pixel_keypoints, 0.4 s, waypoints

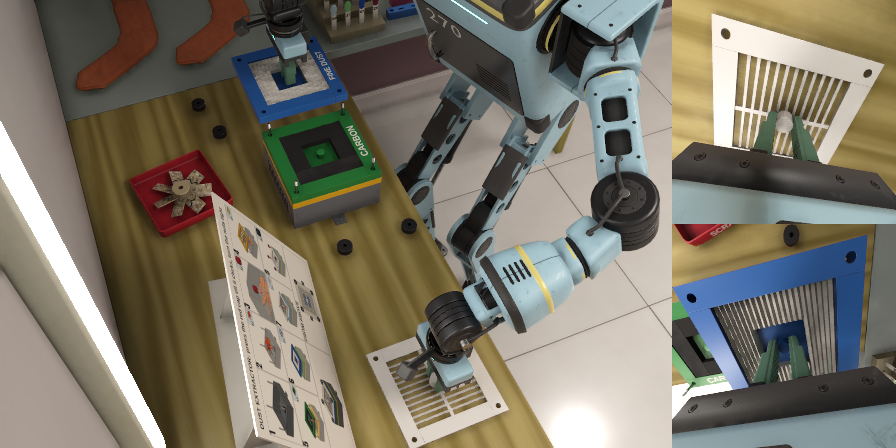R -99 -308 1541, -1 58 81, -38 -75 54, 15. L 178 270 1313, -1 58 81, -39 -75 54, 22. Base. Camera 1240, 0 -59 -81

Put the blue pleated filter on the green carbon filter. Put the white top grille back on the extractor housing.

R479278452481351457478341452 L608682500597720495602735504 B500500500
